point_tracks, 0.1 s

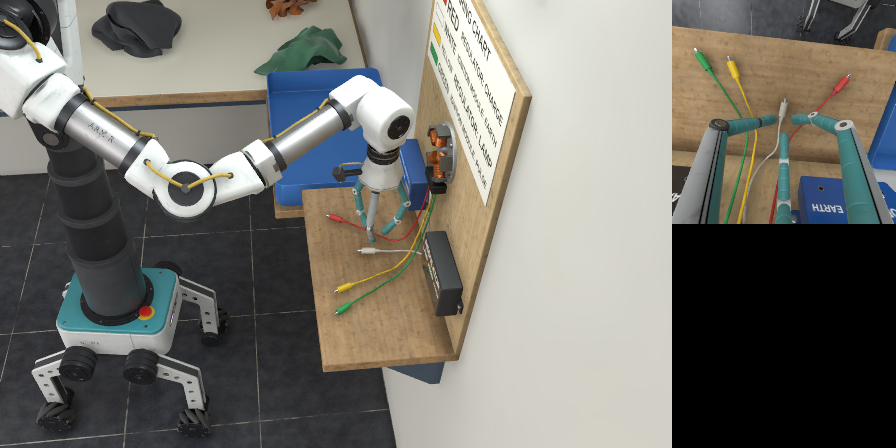R 80 15 1423, -3 69 72, 30 -68 67, 24, tips 0 -19 200, 16 9 199, -16 9 199. Base. Camera 1944, 3 -69 -72
0: (378.5, 187.3, 1.336)
1: (371.5, 237.8, 1.408)
2: (377.2, 222.9, 1.437)
3: (0.000, -0.019, 0.200)
4: (0.016, 0.009, 0.199)
5: (-0.016, 0.009, 0.199)
base: (0.000, 0.000, 0.000)

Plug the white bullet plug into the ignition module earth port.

0: (376.1, 197.6, 1.356)
1: (369.4, 247.0, 1.428)
2: (374.6, 231.8, 1.458)
3: (0.000, -0.019, 0.199)
